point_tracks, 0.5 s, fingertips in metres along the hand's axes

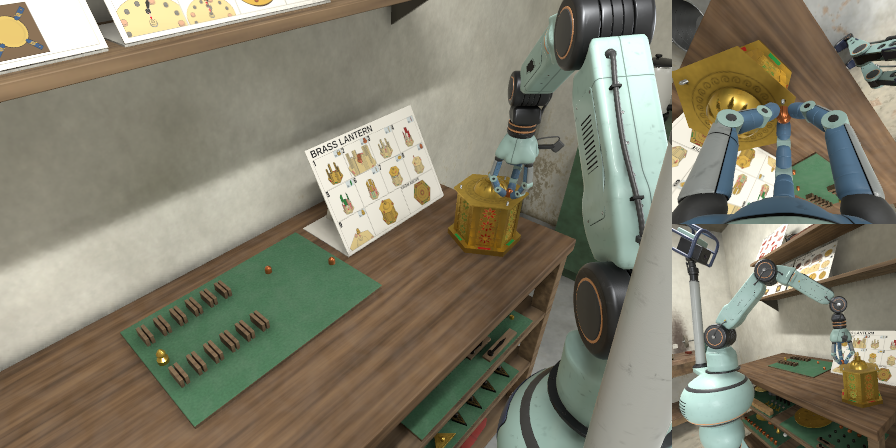R 420 -80 1124, 5 82 57, -53 51 -68, 12, tips 0 -14 146, 12 7 146, -13 7 146. Base. Camera 1587, -5 -82 -57
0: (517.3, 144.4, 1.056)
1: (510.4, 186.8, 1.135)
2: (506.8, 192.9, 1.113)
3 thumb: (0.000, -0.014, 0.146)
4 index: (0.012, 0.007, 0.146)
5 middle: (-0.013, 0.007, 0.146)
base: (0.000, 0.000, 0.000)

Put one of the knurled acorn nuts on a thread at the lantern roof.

0: (517.1, 148.8, 1.063)
1: (509.6, 191.8, 1.138)
2: (507.4, 195.7, 1.124)
3 thumb: (0.000, -0.002, 0.140)
4 index: (-0.002, -0.004, 0.137)
5 middle: (0.004, -0.003, 0.136)
